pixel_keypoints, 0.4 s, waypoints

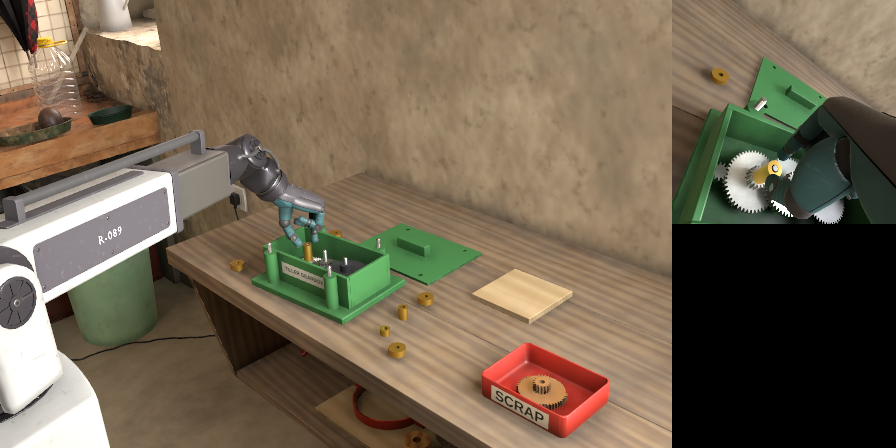R -60 29 1496, 8 90 43, 89 -25 38, 2, tips 15 33 121, 15 67 123, 7 32 70, -8 28 65, -17 31 57. Base. Camera 743, -7 -90 -42

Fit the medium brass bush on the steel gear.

R486428464483520463500513467t500489501i500507500m499504512r499503512l500501509 B500500500
